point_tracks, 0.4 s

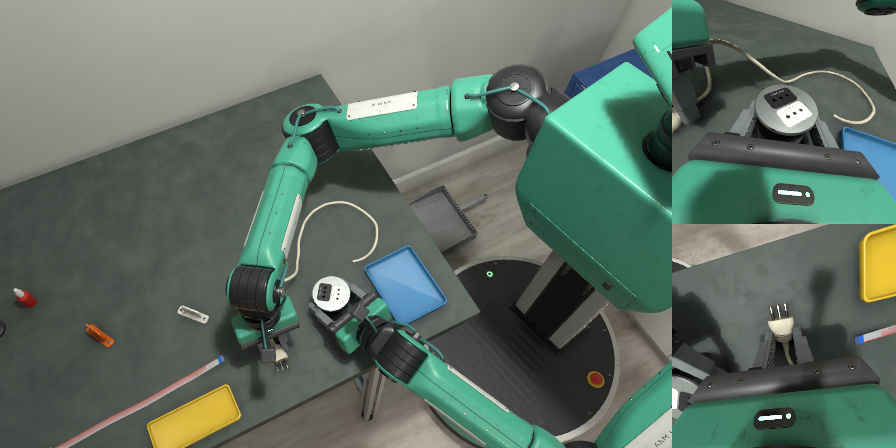R -119 239 1084, 8 63 77, -92 35 -19, 26. L -12 145 1116, -61 -41 68, 75 -57 33, 69. Camera 1067, -1 -51 -86
0: (262.3, 314.9, 0.992)
1: (284.6, 341.7, 1.088)
2: (262.1, 351.0, 1.079)
10: (367.7, 328.4, 1.035)
11: (345.6, 282.4, 1.131)
12: (311.6, 309.8, 1.101)

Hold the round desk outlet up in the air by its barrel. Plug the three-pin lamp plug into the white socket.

0: (260.7, 310.6, 0.977)
1: (278.6, 340.3, 1.071)
2: (268.8, 344.4, 1.068)
10: (369.2, 326.4, 1.020)
11: (344.7, 281.4, 1.115)
12: (314.2, 306.0, 1.088)
